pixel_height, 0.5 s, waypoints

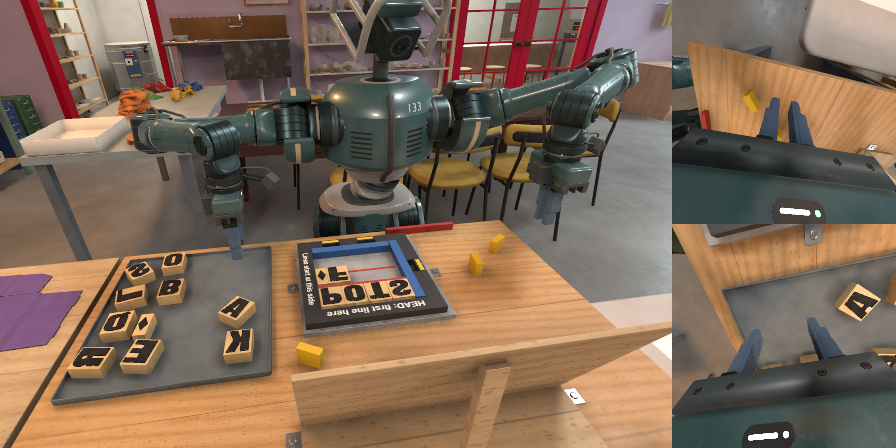R -205 398 623, 1 100 0, 20 -1 -98, 62. L 408 367 654, 1 100 0, 15 0 -99, 14. Base. Camera 482, -1 50 87, 100 2 0

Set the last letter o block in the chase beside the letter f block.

R181239081500496501500 L544215115500500500500 B500500500
